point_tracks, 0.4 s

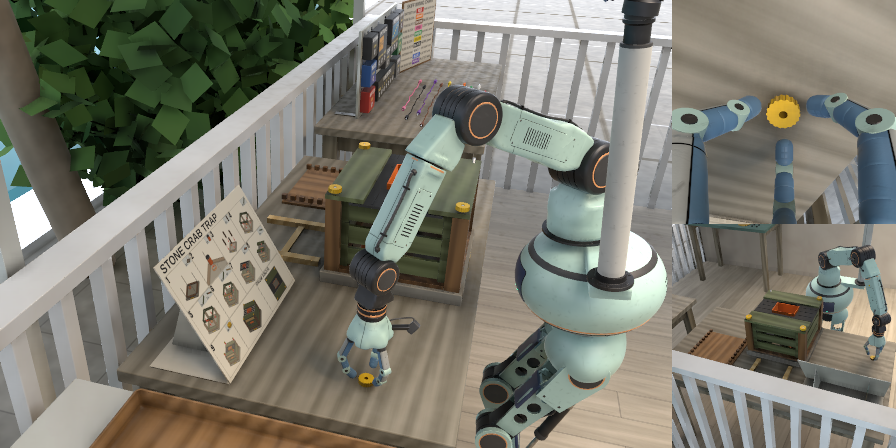R 67 314 1365, -3 88 47, -43 41 -80, 46, tips 0 -31 146, 27 15 146, -27 16 146. Base. Camera 951, 3 -88 -47
0: (369.6, 324.8, 1.308)
1: (372.6, 361.3, 1.391)
2: (360.3, 379.8, 1.338)
3: (0.000, -0.031, 0.146)
4: (0.027, 0.015, 0.146)
5: (-0.027, 0.016, 0.146)
base: (0.000, 0.000, 0.000)

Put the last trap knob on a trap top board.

0: (369.3, 330.8, 1.316)
1: (372.2, 366.6, 1.399)
2: (359.9, 385.3, 1.346)
